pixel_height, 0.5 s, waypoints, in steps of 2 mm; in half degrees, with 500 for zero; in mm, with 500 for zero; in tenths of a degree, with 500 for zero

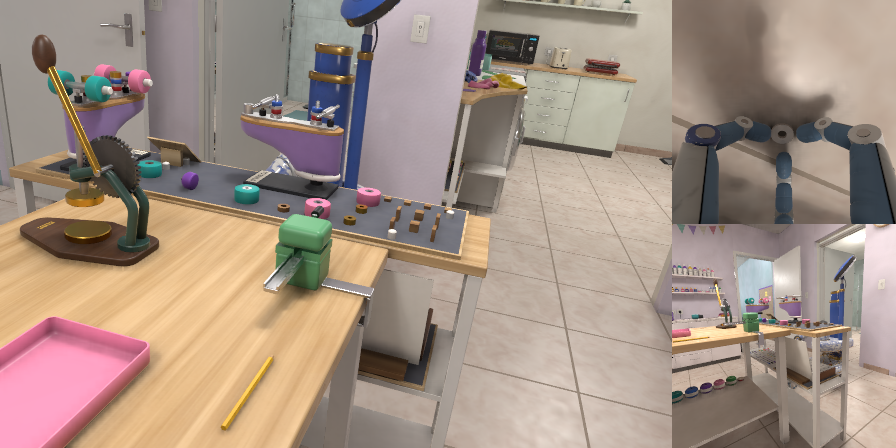R -263 1234 1528, 0 100 0, 96 0 -27, 31, tips 0 -24 133, 20 12 133, -21 12 132. Base. Camera 1246, 4 39 92, 100 -10 0

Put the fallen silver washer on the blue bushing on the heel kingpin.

R227372000499500500501t500501501i500500500m500500501 B500500500
